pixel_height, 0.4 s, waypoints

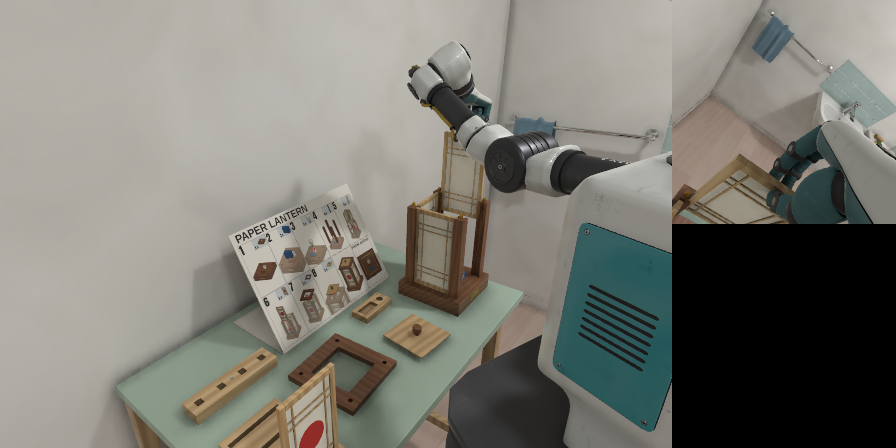R 313 292 1112, 8 100 6, 65 -10 75, 4, tips 16 36 124, 24 55 125, 7 55 125, -10 43 56, -22 42 51. Base. Camera 714, -2 43 90, 100 4 0

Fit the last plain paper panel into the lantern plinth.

R462174320501500500496t500509497i499496499m499495498r500500500l501500500 B500500500
